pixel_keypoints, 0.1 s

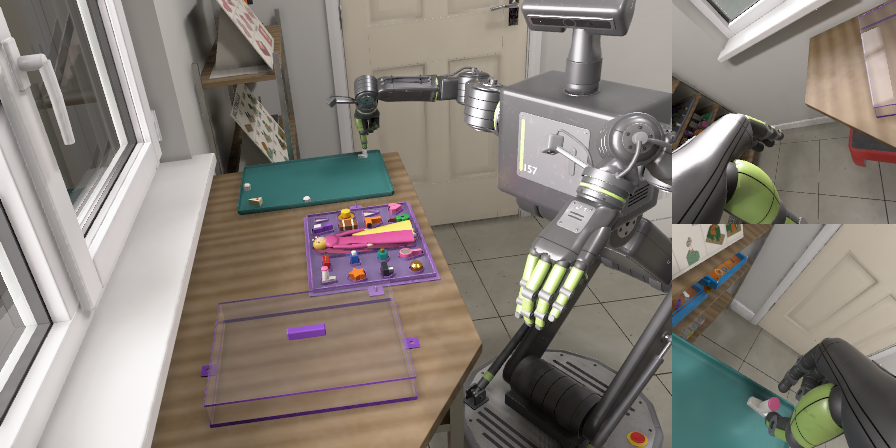R 85 -251 1866, 11 87 49, -4 -48 87, 13, tips 15 27 124, 15 67 125, 6 43 74, -10 40 66, -21 39 60. L 297 95 826, 11 86 49, 82 -36 45, 96, tips 15 12 123, 21 -106 124, 4 -106 125, -13 -107 122, -28 -104 102. Base. Camera 762, -11 -86 -49

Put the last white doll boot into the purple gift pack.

R524328504527386506527381502t500502500i500497500m500500499r500500500l500500500 L722488500742577500687629500 B500500500
